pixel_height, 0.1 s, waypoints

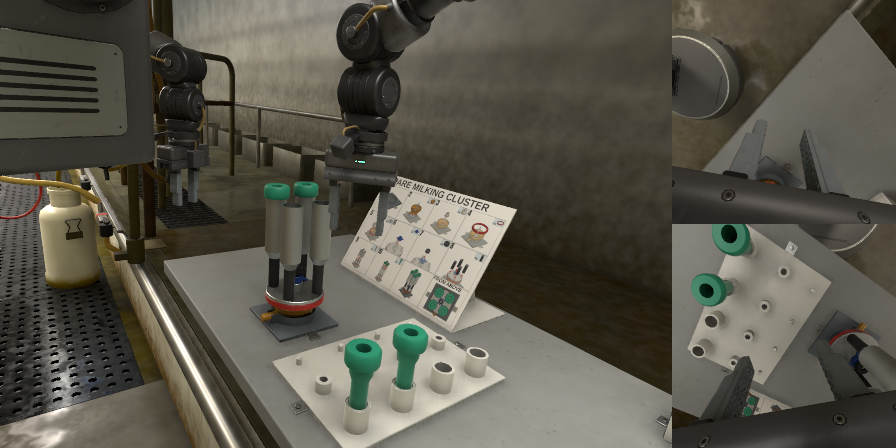R 48 196 665, 0 100 0, -98 0 21, 64. L -326 246 944, 0 100 0, 45 0 89, 35. Base. Camera 460, 2 29 96, 100 -7 0

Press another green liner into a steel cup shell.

R400283199500501500500 L184198214500499499500 B500500500
